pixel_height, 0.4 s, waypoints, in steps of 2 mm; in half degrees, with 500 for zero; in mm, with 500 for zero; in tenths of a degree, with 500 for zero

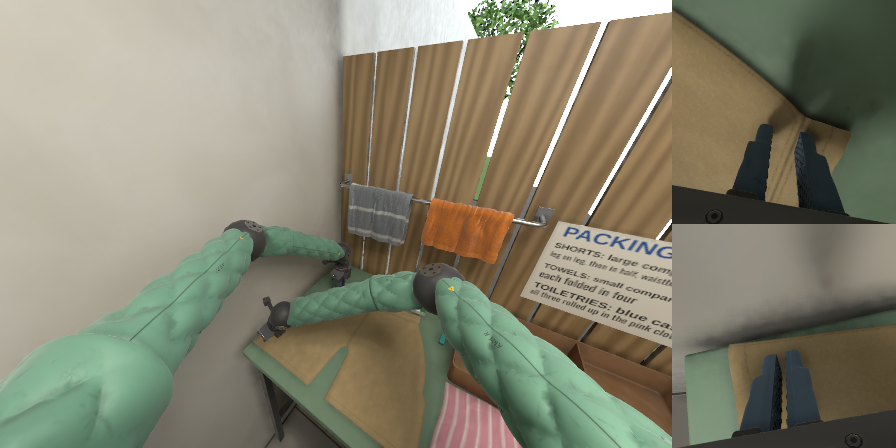R -272 789 592, -47 82 32, 56 0 83, 6. L 26 792 846, 0 100 0, 57 0 82, 20. Base. Camera 818, 0 46 89, 100 0 0

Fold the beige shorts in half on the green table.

R264332016500500499537 L341284014500500501525 B500500500
